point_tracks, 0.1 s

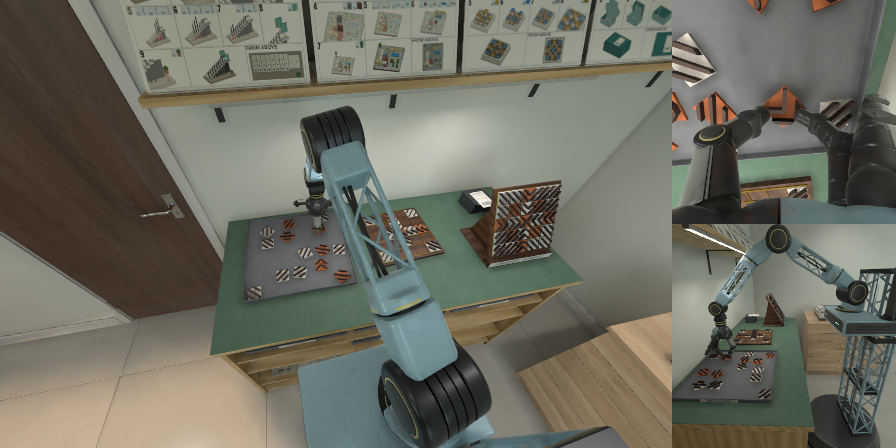R -82 1 1180, 0 68 73, -1 -73 68, 32, tips 0 -31 176, 30 109 170, 0 24 179, -30 109 170. Base. Head -14 47. Camera 920, 0 -68 -73
0: (316.4, 204.7, 1.092)
1: (317.6, 227.2, 1.162)
2: (318.0, 219.2, 1.198)
3: (0.000, -0.031, 0.176)
4: (0.030, 0.109, 0.170)
5: (0.000, 0.024, 0.179)
6: (-0.030, 0.109, 0.170)
base: (0.000, 0.000, 0.000)
head: (-0.247, 0.821)

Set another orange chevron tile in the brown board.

0: (320.4, 201.2, 1.073)
1: (321.3, 223.1, 1.148)
2: (321.8, 217.4, 1.174)
3: (0.000, -0.022, 0.174)
4: (0.030, 0.109, 0.169)
5: (0.000, 0.011, 0.174)
6: (-0.030, 0.109, 0.169)
